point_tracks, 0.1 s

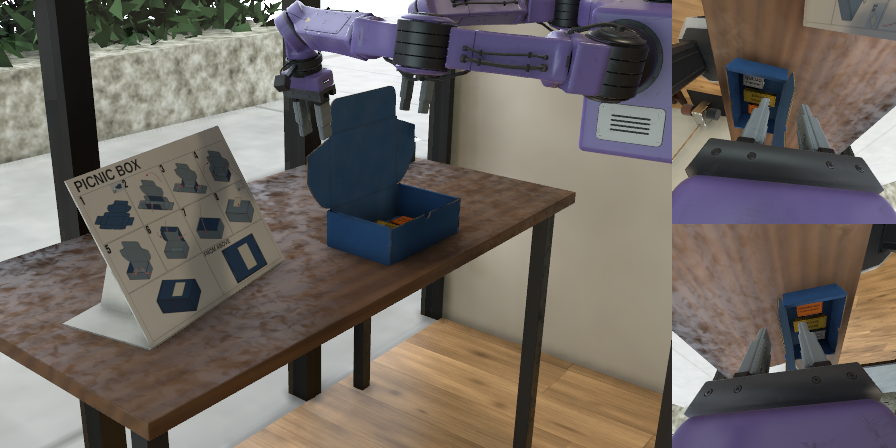R 177 -266 1926, -13 97 19, 76 22 -61, 40. L -40 -185 1672, 14 87 48, -78 -20 59, 40. Base. Camera 671, 0 -94 -35
0: (421.3, 52.2, 1.903)
1: (402.5, 103.9, 1.944)
2: (424.2, 107.6, 1.907)
10: (305.1, 71.2, 1.614)
11: (302.9, 127.1, 1.690)
12: (326.3, 131.3, 1.654)
base: (0.000, 0.000, 0.000)

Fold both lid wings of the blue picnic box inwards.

0: (421.9, 52.4, 1.903)
1: (402.8, 104.0, 1.944)
2: (424.4, 107.8, 1.907)
10: (302.4, 76.2, 1.620)
11: (300.4, 131.1, 1.697)
12: (323.0, 136.1, 1.661)
